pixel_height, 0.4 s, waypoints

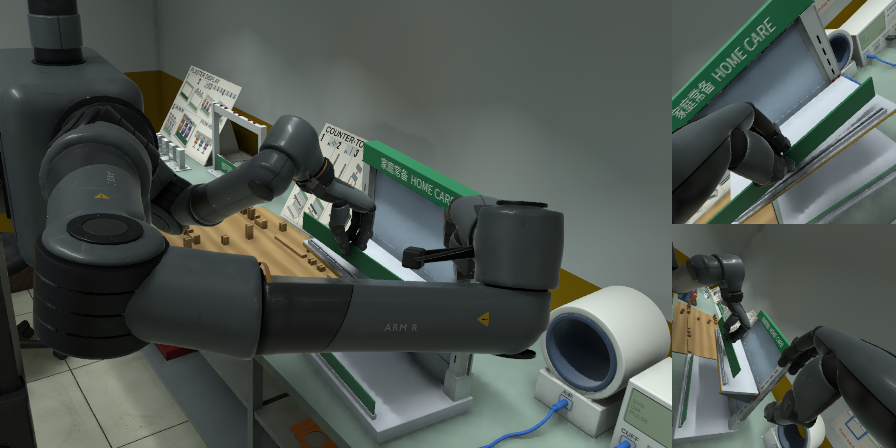R 168 354 701, 3 87 50, 5 -50 87, 50, tips 17 13 124, 27 80 125, 6 80 125, -16 80 121. L 51 489 1001, 3 100 2, -90 3 -44, 0, tips 17 -40 123, 24 -54 124, 6 -52 124, -13 -49 121. Base. Camera 764, 2 41 91, 100 -5 0

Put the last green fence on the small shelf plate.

R458261410500500500501t500500500i500500500m500500500r500500500 L349248272500506498500t505468483i498520490m500508496r501506497
